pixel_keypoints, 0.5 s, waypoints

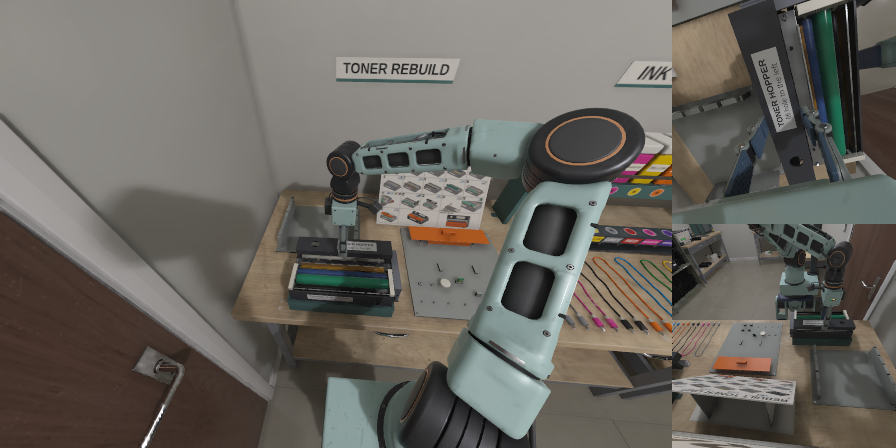R 23 59 689, 0 71 70, -8 70 -71, 55. Base. Camera 1559, 0 -71 -70

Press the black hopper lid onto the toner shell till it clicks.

R507492515507522509506546520 B500500500
